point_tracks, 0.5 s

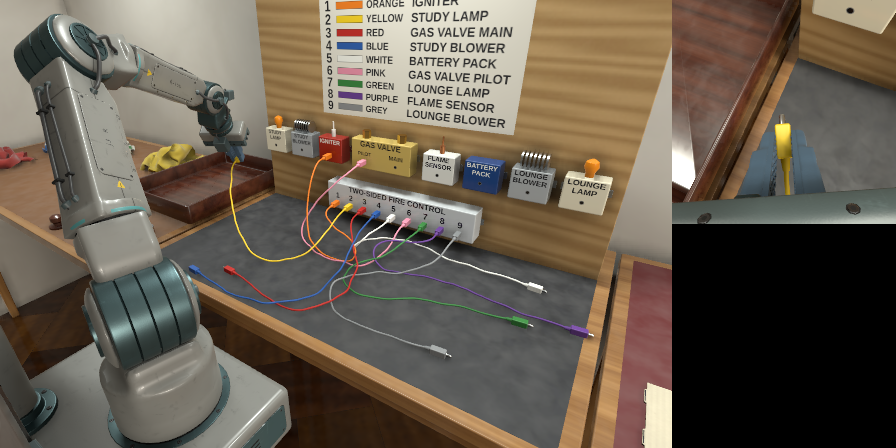R -272 -185 1121, 12 46 88, 99 3 -15, 12. Base. Camera 528, -3 -89 -46
0: (220.2, 126.4, 1.016)
1: (230.7, 155.5, 1.124)
2: (241.7, 155.5, 1.119)
base: (0.000, 0.000, 0.000)

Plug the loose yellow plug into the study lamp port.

0: (232.5, 116.9, 1.068)
1: (252.2, 145.7, 1.170)
2: (257.6, 146.5, 1.160)
